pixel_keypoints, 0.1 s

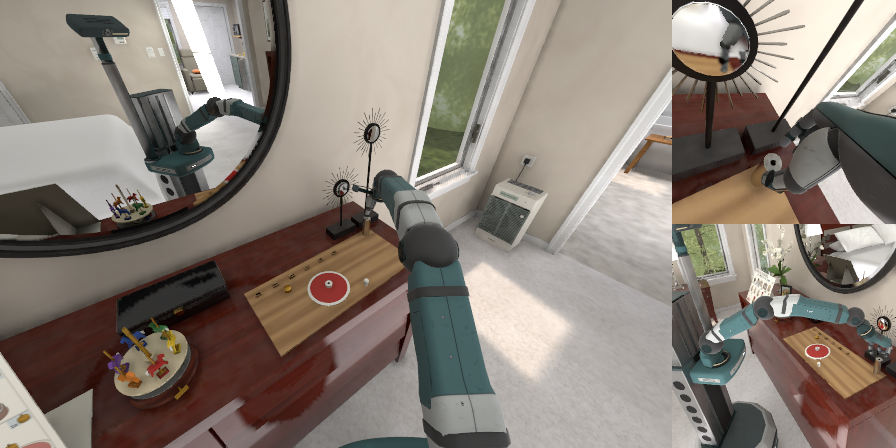R 123 -45 974, -24 74 63, 28 -57 77, 25, tips 15 19 125, 15 75 125, 6 43 75. Base. Camera 675, 0 -80 -60

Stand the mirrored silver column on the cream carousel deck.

R541443504530483510532477501t500500500i500500500m500500500 B500500500
